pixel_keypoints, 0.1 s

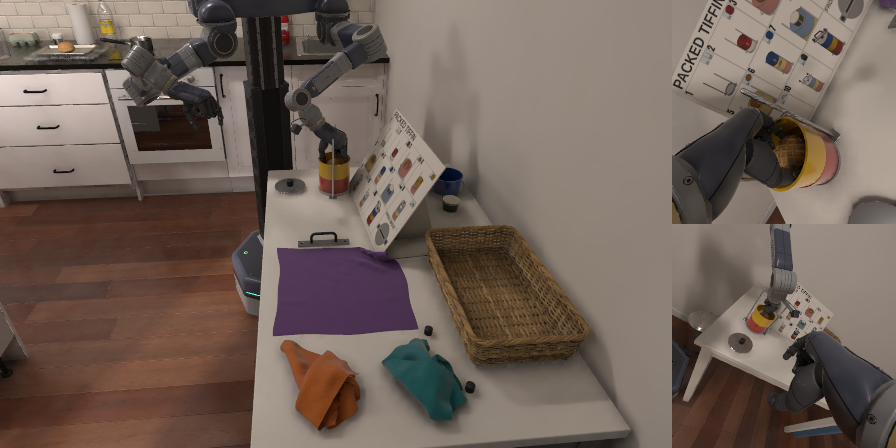R -374 -293 1347, 20 81 55, 98 -17 -11, 38, tips 15 10 124, 15 84 126, 6 44 74, -10 40 66, -21 39 59. L -3 -197 1504, 5 73 68, -95 -17 25, 32, tips 15 -12 125, 15 -75 126, 7 -44 71, -10 -41 63, -21 -40 57. Base. Camera 1604, 0 -83 -55

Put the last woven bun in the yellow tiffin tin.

R357290500364351500380346500t500500500i500500500m500500500r500500499l500500500 L496359499493406498505408500t500498500i501503499m500500502r500500501l500500500 B500500500
